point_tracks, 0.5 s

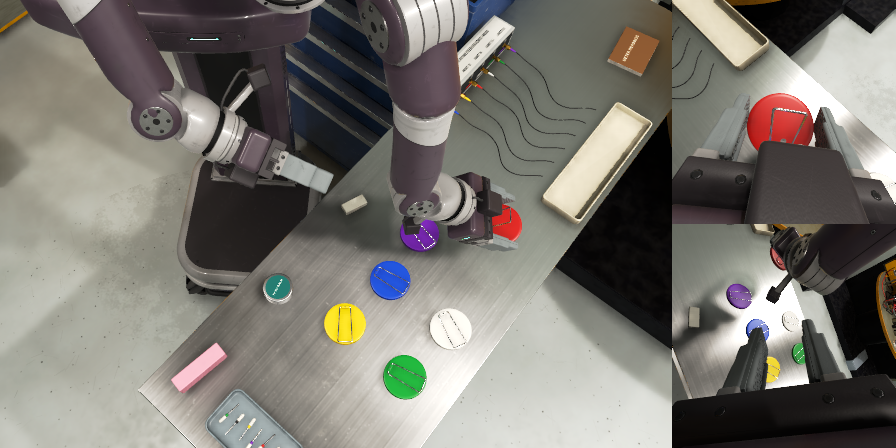R -29 -64 786, 81 33 47, 41 26 -88, 37. L 273 -3 926, 75 21 63, -3 96 -28, 69. Camera 953, 1 -41 -91
0: (234.9, 141.3, 0.729)
1: (306.2, 172.6, 0.811)
2: (321.7, 180.4, 0.761)
10: (458.8, 204.0, 0.850)
11: (505.7, 247.7, 0.914)
12: (502.7, 195.0, 0.939)

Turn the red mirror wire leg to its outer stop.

0: (234.9, 141.3, 0.729)
1: (306.1, 172.5, 0.811)
2: (321.7, 180.3, 0.762)
10: (469.7, 237.1, 0.903)
11: (515.5, 253.5, 0.979)
12: (490.9, 215.5, 1.007)
